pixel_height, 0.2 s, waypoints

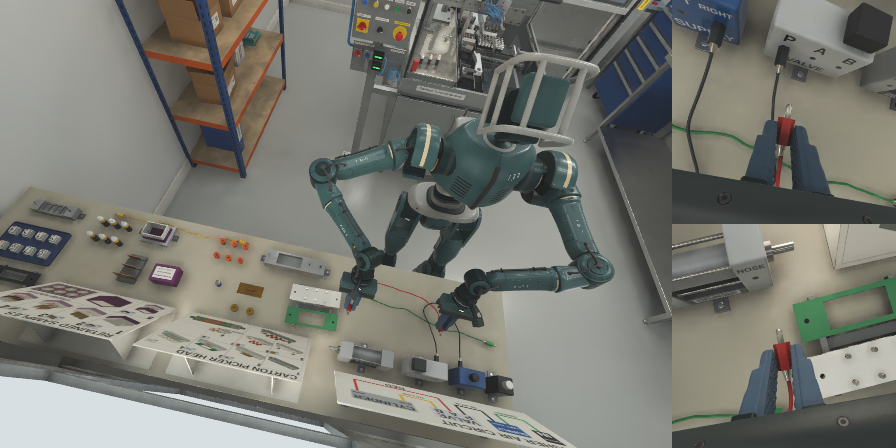R 149 992 286, -14 91 -40, -98 -7 20, 15. L 451 991 227, -21 89 -41, -97 -16 16, 15. Base. Camera 1099, 9 85 51, 99 -10 0

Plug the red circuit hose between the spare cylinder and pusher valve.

R350317074500499500485 L429335075501501505485 B500500500
